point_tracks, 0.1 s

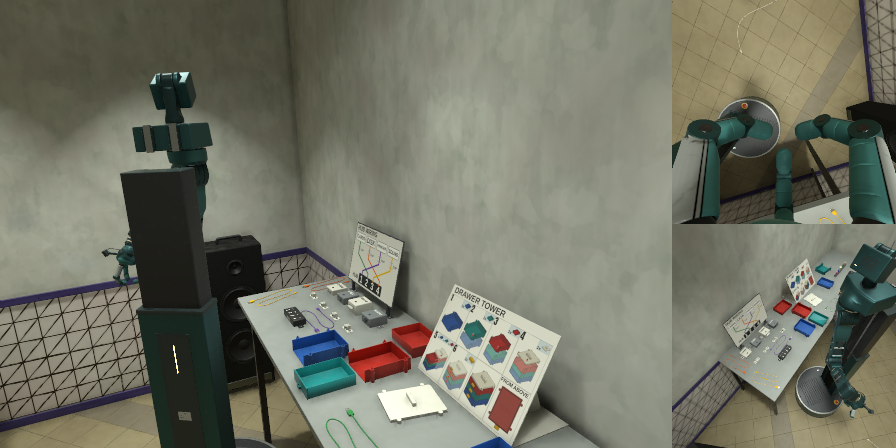R -827 236 1849, -15 95 27, 39 -19 90, 29, tips 0 -23 137, 20 11 136, -20 11 136. Base. Camera 825, -6 -97 -23
0: (129.0, 254.2, 1.817)
1: (123.1, 284.1, 1.827)
2: (132.8, 280.3, 1.871)
3: (0.000, -0.023, 0.137)
4: (0.020, 0.011, 0.136)
5: (-0.020, 0.011, 0.136)
base: (0.000, 0.000, 0.000)

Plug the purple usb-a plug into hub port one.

0: (129.0, 254.2, 1.816)
1: (123.1, 284.1, 1.827)
2: (132.8, 280.3, 1.871)
base: (0.000, 0.000, -0.115)
